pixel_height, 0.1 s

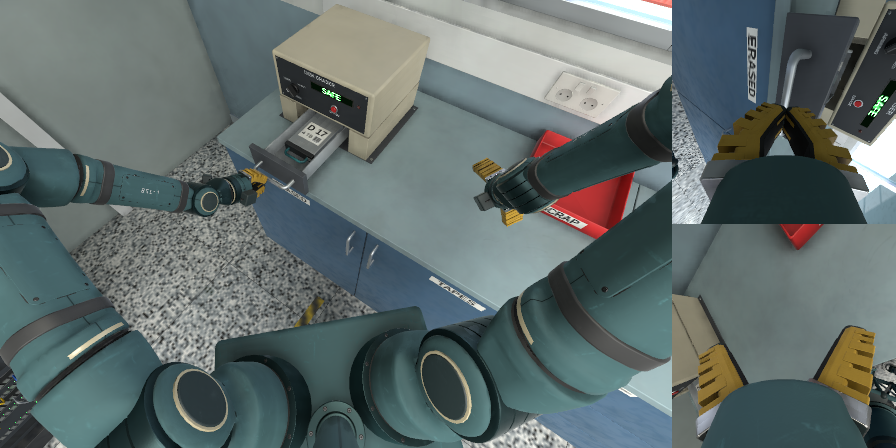R 346 524 368, 26 82 51, 46 36 -81, 87. L -210 649 490, 47 57 67, 33 -82 47, 0. Camera 720, 0 87 48, 100 0 0

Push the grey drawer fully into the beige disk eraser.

R494191196 L259183062500500500500
